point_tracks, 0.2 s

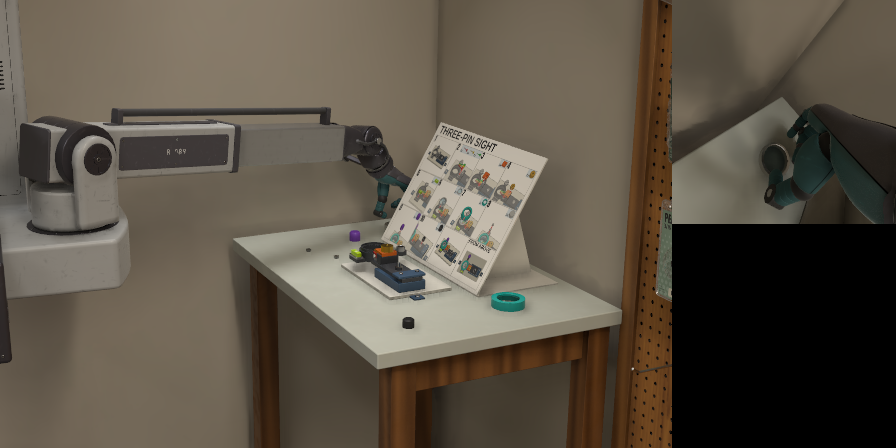R 140 -20 2621, 0 96 28, 78 -18 60, 31, tips 15 13 109, 15 82 110, 6 37 87, -8 31 78, -18 32 70. Base. Camera 733, 0 -96 -28
0: (394.3, 165.6, 2.588)
1: (385.7, 216.5, 2.606)
2: (401.7, 212.8, 2.637)
3: (0.015, 0.013, 0.109)
4: (0.015, 0.082, 0.110)
5: (0.006, 0.037, 0.087)
6: (-0.008, 0.031, 0.078)
7: (-0.018, 0.032, 0.070)
base: (0.000, 0.000, 0.000)

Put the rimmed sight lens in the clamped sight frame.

0: (395.5, 169.2, 2.590)
1: (386.6, 220.0, 2.608)
2: (402.7, 216.2, 2.639)
3: (0.015, 0.014, 0.109)
base: (0.000, 0.000, -0.001)
